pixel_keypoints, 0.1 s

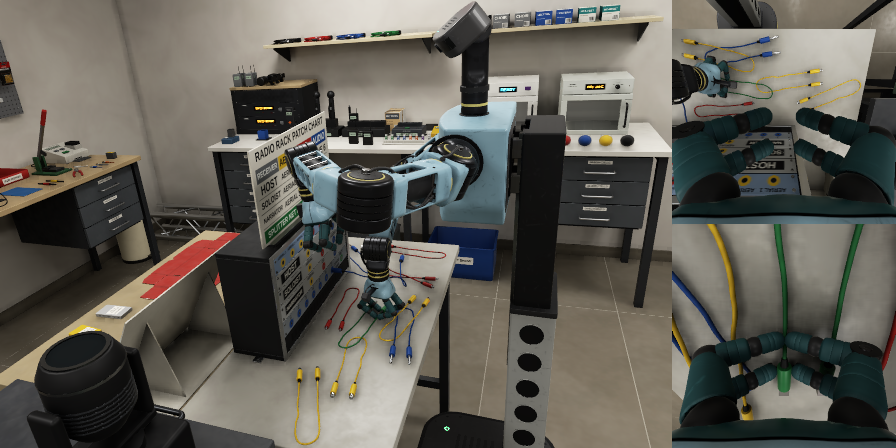R 130 270 1449, 8 92 38, -86 -13 50, 0, tips 19 -7 109, 19 9 109, -19 15 109, -19 -15 109. L -12 62 1159, 27 91 30, -36 39 -85, 20, tips 19 18 109, 19 -18 109, -19 -18 109, -19 18 109. Base. Camera 1607, -8 -92 -38

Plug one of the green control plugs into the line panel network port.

R542585501547640501541638501t500502499i500497498m500497499r500503499 L479467500490545497497532503t500501500i500499500m500499500r500501500 B500500500
